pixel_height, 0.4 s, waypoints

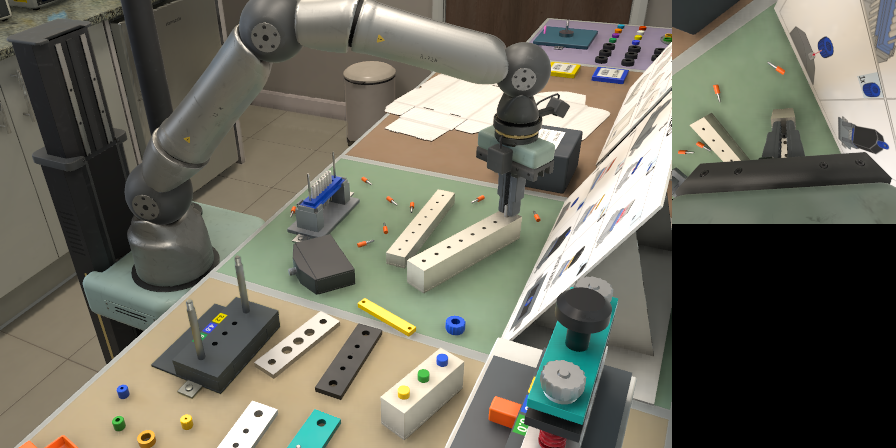R 245 564 915, 0 100 0, 62 0 -79, 7. Camera 623, -3 54 84, 100 6 0

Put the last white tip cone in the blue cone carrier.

R510178108500500500497
